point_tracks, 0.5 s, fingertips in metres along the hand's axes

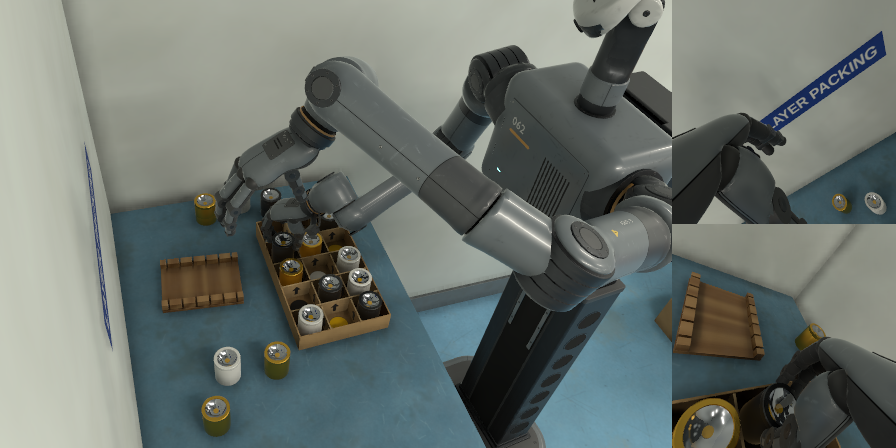R -124 37 1488, -10 69 72, -90 -37 23, 45, tips 16 14 124, 26 76 124, 6 75 125, -13 42 56. L -106 -30 927, -9 69 71, 91 -23 34, 96, tips 17 13 122, 29 -106 123, 6 -107 125, -18 -107 121. Base. Camera 1186, 9 -69 -71
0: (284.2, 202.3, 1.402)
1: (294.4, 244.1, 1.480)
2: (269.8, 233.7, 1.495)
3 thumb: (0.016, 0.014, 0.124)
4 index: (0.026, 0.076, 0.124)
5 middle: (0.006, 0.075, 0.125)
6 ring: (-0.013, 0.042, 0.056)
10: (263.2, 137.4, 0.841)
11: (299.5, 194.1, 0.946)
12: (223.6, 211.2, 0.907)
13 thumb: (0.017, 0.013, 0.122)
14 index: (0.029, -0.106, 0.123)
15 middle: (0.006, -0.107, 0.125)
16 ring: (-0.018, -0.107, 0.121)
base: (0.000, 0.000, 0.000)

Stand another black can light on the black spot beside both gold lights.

0: (284.2, 207.2, 1.411)
1: (291.5, 247.3, 1.491)
2: (272.5, 239.3, 1.503)
3 thumb: (0.019, 0.035, 0.120)
4 index: (0.025, 0.066, 0.123)
5 middle: (0.006, 0.065, 0.123)
6 ring: (-0.013, 0.043, 0.056)
10: (263.3, 137.6, 0.841)
11: (299.5, 194.2, 0.946)
12: (223.7, 211.3, 0.907)
